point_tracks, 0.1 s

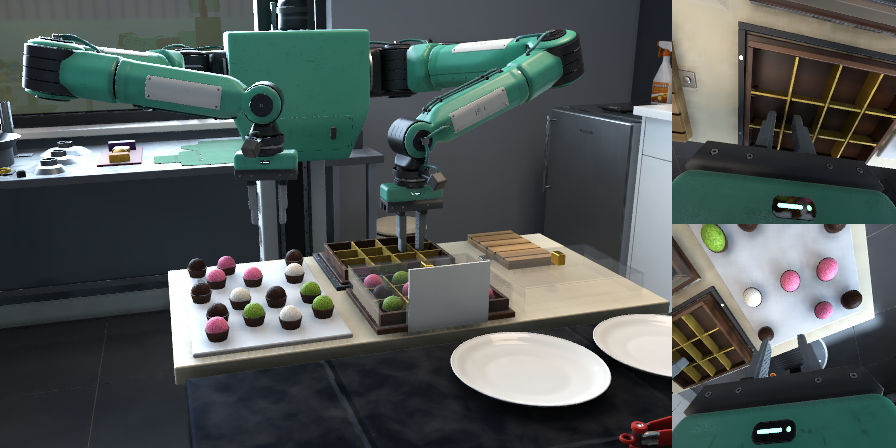R -124 -13 1263, 2 96 28, -100 2 0, 39. L 146 40 1332, 2 96 28, -97 9 -23, 24. Base. Camera 1205, -2 -96 -28
0: (264.9, 151.4, 1.229)
1: (284.1, 215.4, 1.263)
2: (251.9, 216.0, 1.263)
10: (410.3, 183.1, 1.298)
11: (399.1, 244.5, 1.326)
12: (420.6, 242.2, 1.337)
base: (0.000, 0.000, 0.000)

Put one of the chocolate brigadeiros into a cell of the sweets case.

0: (281.4, 165.0, 1.249)
1: (300.1, 228.1, 1.279)
2: (268.7, 228.1, 1.284)
10: (414.6, 174.1, 1.290)
11: (399.3, 236.5, 1.316)
12: (428.6, 233.5, 1.330)
